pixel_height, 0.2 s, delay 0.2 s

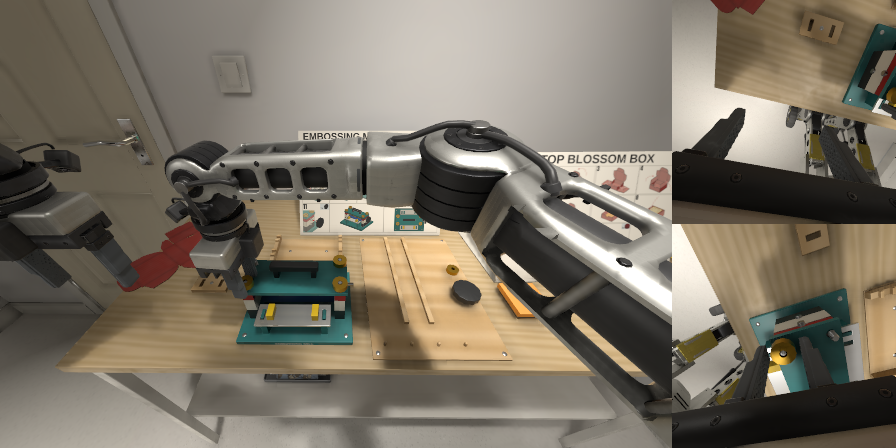R -162 324 257, 0 100 0, 9 0 100, 36. L -336 244 201, 0 100 0, 100 0 1, 87. Base. Head 0 37. Camera 435, 0 61 80, 100 0 0

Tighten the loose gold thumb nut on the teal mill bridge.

R245280111500402500500 L091276191 B500500500 E499500
